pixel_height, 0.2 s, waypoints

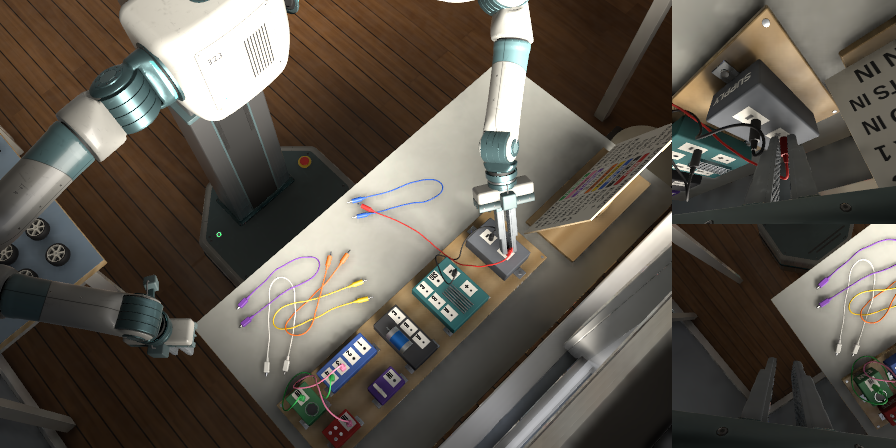R -429 1381 304, 1 100 0, 100 -1 -3, 22. L 297 1513 563, 14 77 -63, 98 0 21, 11. Base. Camera 1589, -7 92 39, 100 7 0

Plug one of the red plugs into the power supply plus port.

R182348208500500500500 L507246076500500500489 B500500500
